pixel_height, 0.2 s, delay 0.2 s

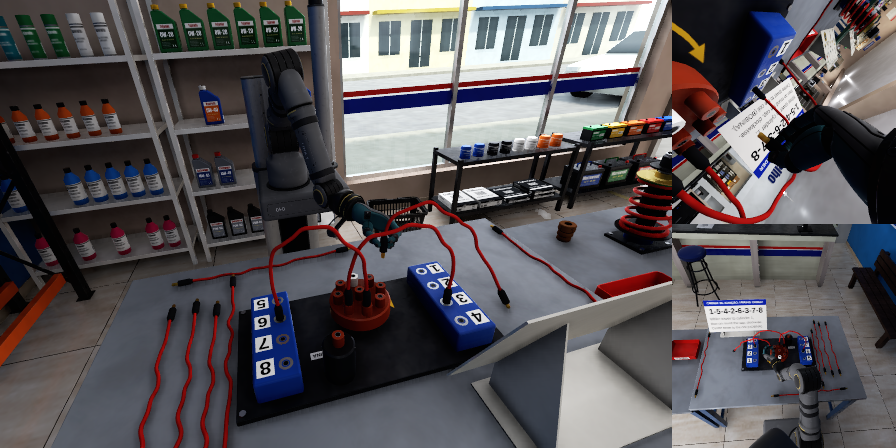R 81 356 557, 6 9 -99, 99 10 6, 10, tips 13 27 104, 17 50 105, 2 50 105. Base. Camera 531, -2 48 88, 100 5 0

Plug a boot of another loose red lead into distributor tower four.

R380274140502499490490t502522491i500486494m502491496 B500500500
